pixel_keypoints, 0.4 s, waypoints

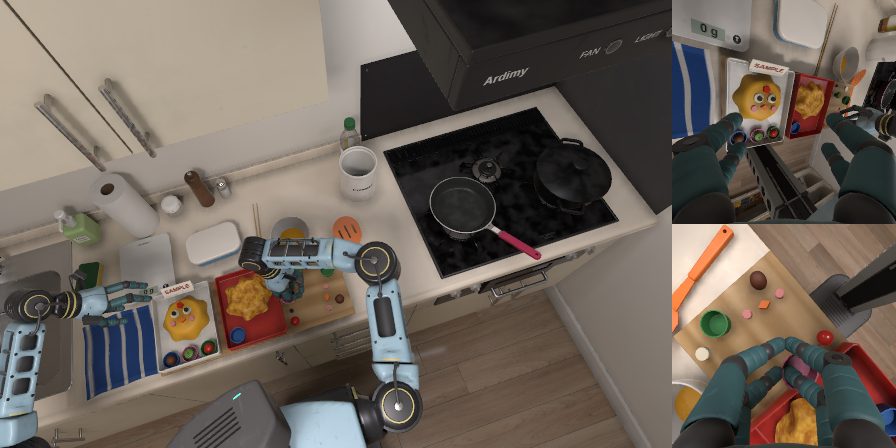R -117 189 1132, 37 53 77, -39 84 -39, 0, tips 18 -5 131, 19 7 131, -19 6 131, -19 -8 131. L -510 200 995, 52 16 84, 72 -61 -33, 86, tips 19 51 131, 19 -51 131, -19 -51 131, -19 51 131. Base. Camera 2061, -5 -45 -89

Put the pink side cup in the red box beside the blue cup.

R405613479430632481427642481t500503499i500495498m500495498r500505498 L247618500310599499285635501t500500500i500499500m500500500r500500500 B500500500
